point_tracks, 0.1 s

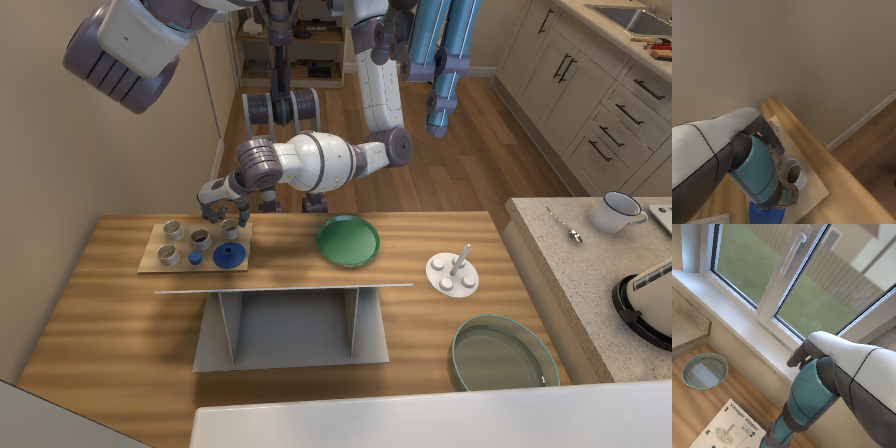R 71 -143 339, -6 65 76, 28 74 -61, 83, tips 21 -14 152, 22 125 154, 9 55 93. L -289 -12 902, -6 65 76, 99 11 -1, 35, tips 21 -19 153, 22 -95 154, 9 -54 93. Base. Camera 761, 6 -65 -76
0: (442.1, -79.8, 0.248)
1: (386.9, 56.6, 0.371)
2: (429.3, 107.0, 0.308)
3: (0.021, -0.014, 0.152)
4: (0.022, 0.125, 0.154)
5: (0.009, 0.055, 0.093)
10: (216.9, 185.5, 0.811)
11: (236.3, 219.7, 0.902)
12: (215.8, 217.4, 0.903)
13: (0.021, -0.019, 0.153)
14: (0.022, -0.095, 0.154)
15: (0.009, -0.054, 0.093)
base: (0.000, 0.000, 0.000)

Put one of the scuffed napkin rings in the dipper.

0: (441.9, -80.3, 0.248)
1: (386.7, 56.3, 0.371)
2: (429.1, 106.7, 0.307)
4: (0.022, 0.130, 0.153)
5: (0.008, 0.055, 0.093)
10: (218.0, 191.5, 0.826)
11: (234.5, 224.3, 0.917)
12: (219.1, 222.6, 0.918)
13: (0.021, -0.029, 0.153)
14: (0.023, -0.085, 0.154)
